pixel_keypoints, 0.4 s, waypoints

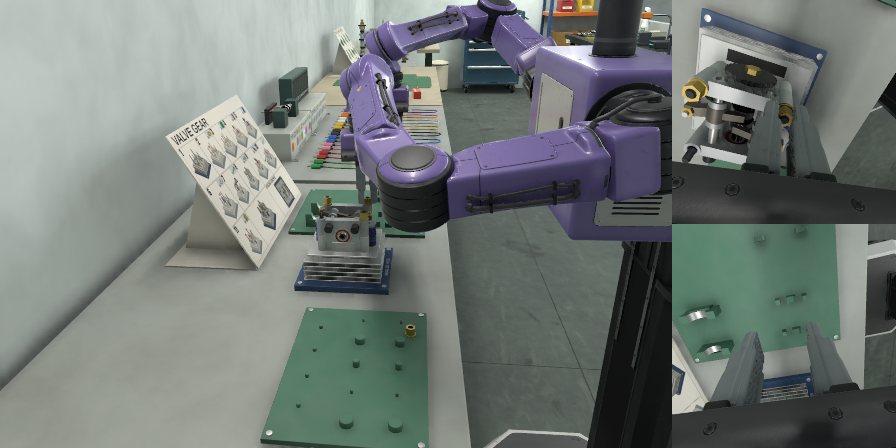R 111 -181 1243, 3 92 39, 99 3 -14, 40. L 59 -53 1047, 3 92 39, 100 -2 -2, 12. Base. Camera 496, -3 -92 -39

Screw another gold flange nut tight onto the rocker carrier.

R549296499535377500562378500 L530363500537458495524455506 B500500500
